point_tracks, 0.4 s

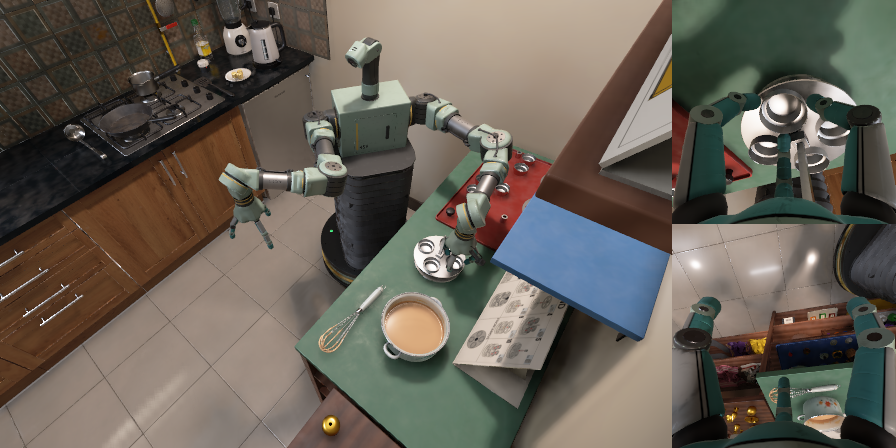R -264 23 1145, 6 63 77, 98 -18 6, 142, tips 0 -82 147, 71 41 147, -71 41 147. L 405 125 1167, 7 63 77, -59 65 -48, 59, tips 0 37 146, 33 -19 146, -33 -19 146. Base. Camera 1069, -6 -63 -77
0: (246.5, 205.7, 1.052)
1: (231.7, 234.2, 1.140)
2: (280.0, 225.4, 1.150)
3: (0.000, -0.082, 0.147)
4: (0.071, 0.041, 0.147)
5: (-0.071, 0.041, 0.147)
10: (461.2, 238.6, 1.074)
11: (448.7, 268.0, 1.148)
12: (458.6, 251.7, 1.186)
13: (0.000, 0.037, 0.146)
14: (0.033, -0.019, 0.146)
15: (-0.033, -0.019, 0.146)
base: (0.000, 0.000, 0.000)

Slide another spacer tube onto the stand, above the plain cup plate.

0: (246.6, 205.7, 1.052)
1: (231.8, 234.2, 1.140)
2: (280.1, 225.4, 1.150)
10: (461.7, 237.5, 1.070)
11: (449.0, 267.4, 1.143)
12: (459.3, 250.5, 1.182)
13: (0.000, 0.039, 0.146)
14: (0.034, -0.019, 0.146)
15: (-0.034, -0.020, 0.146)
